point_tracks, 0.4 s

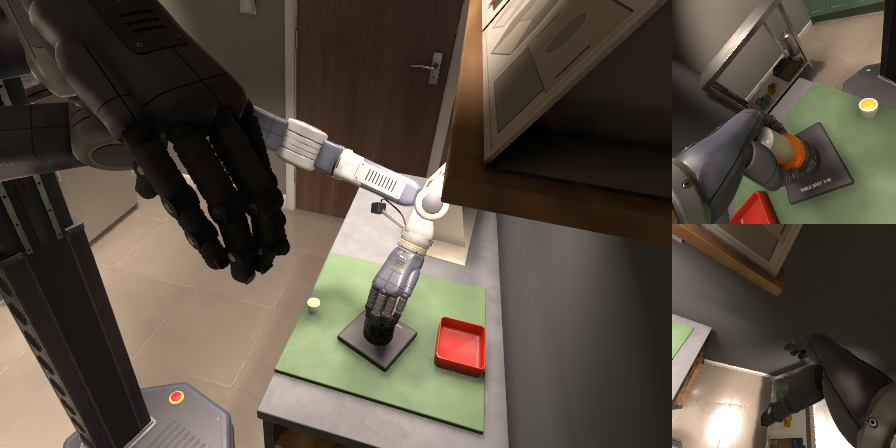R -90 -9 294, -6 81 59, 84 36 -40, 96, tips 15 -12 123, 21 106 124, 4 106 125, -13 107 122, -28 104 102. L 98 174 897, -7 80 59, 57 -45 68, 51, tips 14 -15 124, 21 -82 125, 4 -81 125, -12 -77 122, -27 -78 109. Base. Camera 1592, 6 -81 -59
0: (177.1, 20.8, 0.224)
1: (147.2, 183.1, 0.318)
2: (269.5, 242.1, 0.271)
3: (0.015, -0.012, 0.123)
4: (0.021, 0.106, 0.124)
5: (0.004, 0.106, 0.125)
6: (-0.013, 0.107, 0.122)
7: (-0.028, 0.104, 0.102)
10: (389.8, 263.0, 0.826)
11: (389.9, 296.3, 0.921)
12: (373.0, 316.3, 0.873)
13: (0.014, -0.015, 0.124)
14: (0.021, -0.082, 0.125)
15: (0.004, -0.081, 0.125)
16: (-0.012, -0.077, 0.122)
17: (-0.027, -0.078, 0.109)
base: (0.000, 0.000, 0.000)

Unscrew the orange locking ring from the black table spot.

0: (175.7, 18.9, 0.225)
1: (146.6, 181.6, 0.319)
2: (268.4, 239.8, 0.272)
10: (388.9, 262.7, 0.826)
11: (376.5, 296.1, 0.919)
12: (385.6, 316.0, 0.875)
13: (0.017, -0.039, 0.120)
14: (0.021, -0.066, 0.123)
15: (0.004, -0.075, 0.124)
16: (-0.012, -0.075, 0.122)
17: (-0.027, -0.077, 0.109)
base: (0.000, 0.000, -0.001)
